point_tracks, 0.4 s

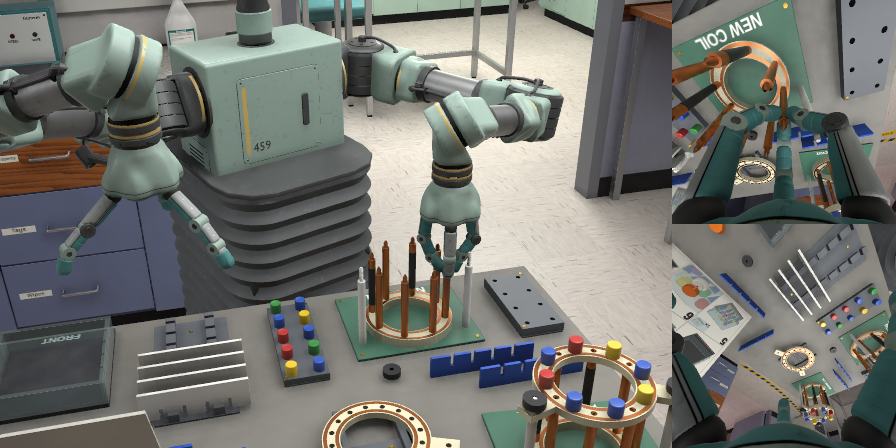R -226 35 934, 3 88 47, 85 -27 46, 142, tips 0 -109 127, 94 54 130, -94 54 129. L 177 67 1176, 3 89 46, 91 -21 35, 6, tips 0 11 145, 10 -5 145, -9 -5 146. Base. Camera 730, -3 -88 -47
0: (139.7, 162.7, 0.878)
1: (90.4, 270.4, 0.897)
2: (214.2, 232.6, 0.971)
3: (0.000, -0.109, 0.127)
4: (0.094, 0.054, 0.130)
5: (-0.094, 0.054, 0.129)
10: (449.8, 196.8, 1.121)
11: (453.8, 263.4, 1.181)
12: (439.6, 267.2, 1.172)
13: (0.000, 0.011, 0.145)
14: (0.010, -0.005, 0.145)
15: (-0.009, -0.005, 0.146)
base: (0.000, 0.000, 0.000)

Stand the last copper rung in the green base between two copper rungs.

0: (171.0, 183.8, 0.882)
1: (123.9, 294.3, 0.892)
2: (237.7, 249.0, 0.982)
3: (0.000, -0.092, 0.141)
4: (0.080, 0.046, 0.141)
5: (-0.080, 0.046, 0.141)
10: (449.6, 197.6, 1.121)
11: (454.6, 263.7, 1.182)
12: (438.6, 268.3, 1.171)
13: (0.000, 0.013, 0.146)
14: (0.013, -0.007, 0.146)
15: (-0.011, -0.007, 0.146)
